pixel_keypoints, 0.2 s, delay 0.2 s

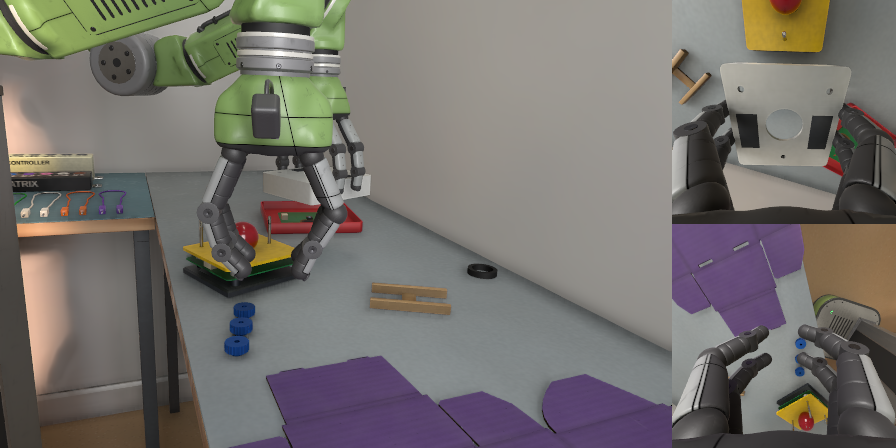R -54 27 448, -5 96 26, -100 -3 -8, 32, tips 19 -24 147, 18 24 146, -18 23 146, -18 -23 146. L -28 -73 805, -3 96 26, -70 -21 69, 110, tips 18 63 147, 18 -63 147, -18 -63 147, -18 63 147. Base. Camera 270, 4 -96 -26

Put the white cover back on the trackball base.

R438333499469547500403545499t500500500i500500500m500500500r500500500 L438311420413430419463450425t500481502i500528502m500531501r500470502 B500500500
